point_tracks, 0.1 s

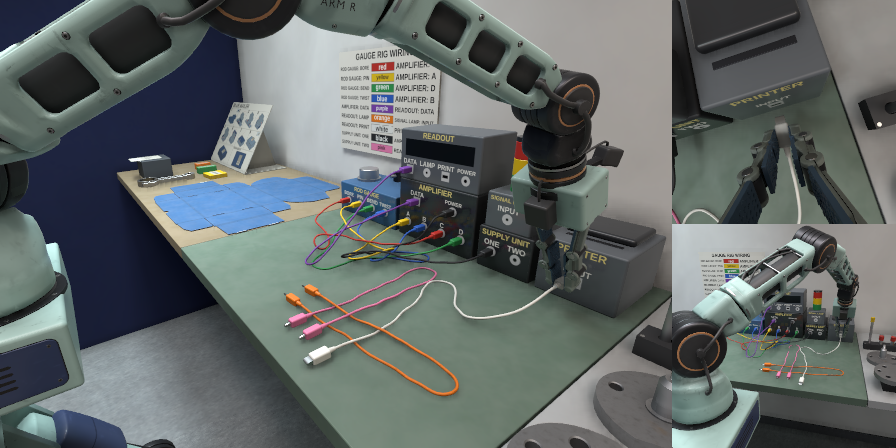R 343 75 593, 35 77 53, 55 29 -78, 15. Base. Camera 355, -3 -94 -35
0: (558.0, 210.3, 0.529)
1: (550.1, 268.3, 0.607)
2: (573.2, 277.4, 0.579)
base: (0.000, 0.000, 0.000)

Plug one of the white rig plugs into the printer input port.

0: (560.2, 218.0, 0.535)
1: (556.1, 275.6, 0.608)
2: (569.4, 280.8, 0.593)
